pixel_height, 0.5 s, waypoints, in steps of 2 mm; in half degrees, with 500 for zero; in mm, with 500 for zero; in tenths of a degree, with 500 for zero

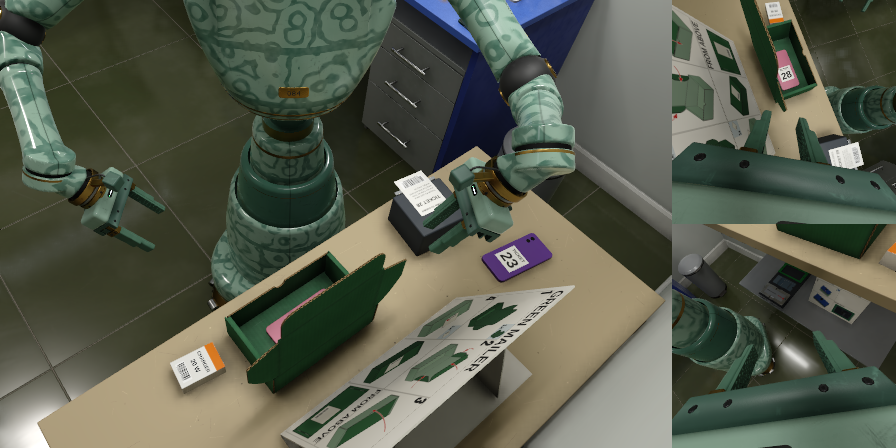R -279 899 627, 68 73 -2, -4 1 -100, 78. L 209 702 499, -49 87 -6, -11 0 99, 36. Base. Camera 1761, 6 81 59, 100 -8 0

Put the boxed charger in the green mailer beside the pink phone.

R150226430500500500500 L434234529500500500500 B553368652
